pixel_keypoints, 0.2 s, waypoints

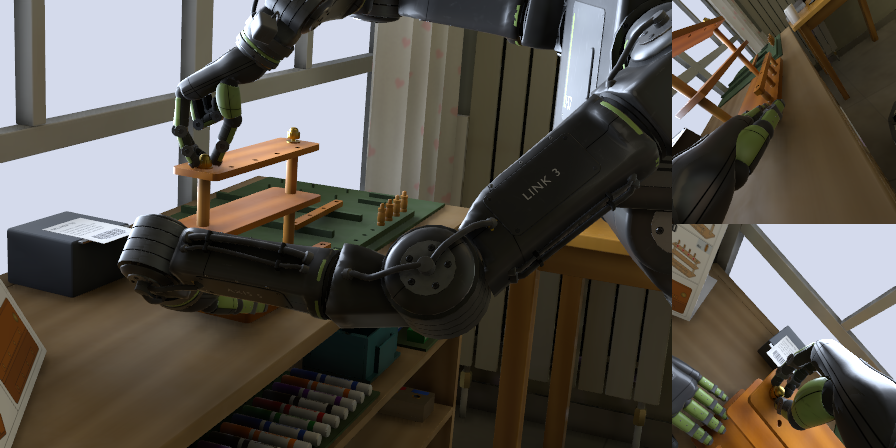R -159 -84 1338, -5 96 27, -99 -9 14, 5, tips 10 37 123, 25 59 126, 5 55 124, -11 43 55, -22 42 51. L -145 158 1286, -2 89 46, -25 44 -86, 30, tips 56 -104 74, 27 -144 97, 4 -153 102, -17 -145 97, -40 -123 85. Base. Camera 469, 6 -96 -26

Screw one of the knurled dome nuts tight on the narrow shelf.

R372251500383397504357398495t500496500i500505500m500505500r500500500l500500500 L376577506373723504383701495t500500501i500500501m501523519r500500500l500500499 B500500500
